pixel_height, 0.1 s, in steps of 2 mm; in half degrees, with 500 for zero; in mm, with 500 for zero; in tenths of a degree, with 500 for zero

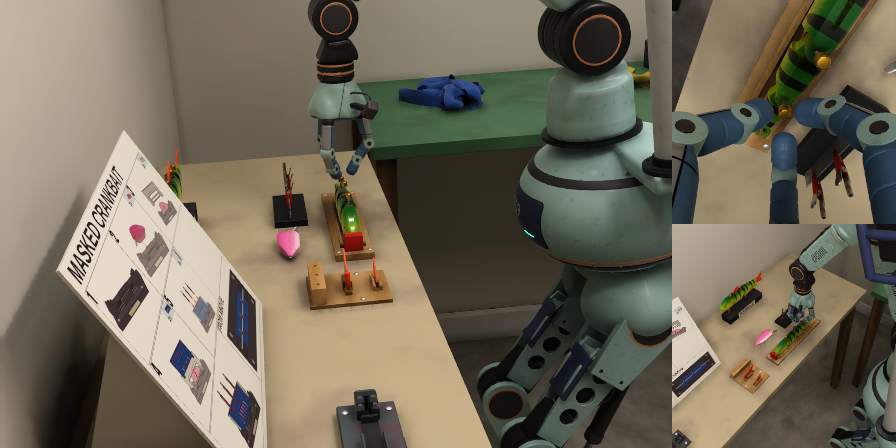R -19 468 1403, 0 100 0, -100 0 -10, 17, tips 0 -17 147, 14 9 147, -14 9 147. Base. Camera 1398, -2 38 93, 100 6 0

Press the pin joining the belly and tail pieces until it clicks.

R340165467500500500499t500499500i500500500m500500500 B500500500
